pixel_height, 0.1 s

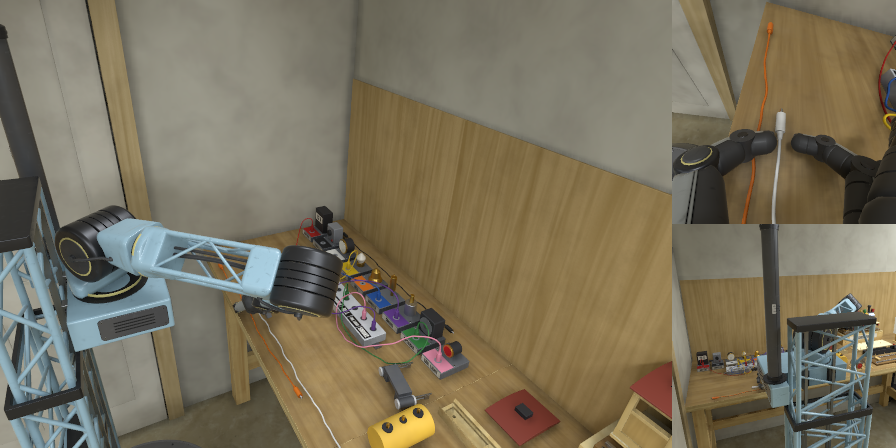R -229 951 1202, -29 63 72, 86 -16 48, 15, tips 0 -20 158, 30 125 157, 0 18 160, -30 124 157. Base. Camera 973, 2 47 88, 100 -5 0

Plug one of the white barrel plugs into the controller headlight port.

R254302008500500500499t500500500i500500500m500500500r500500500
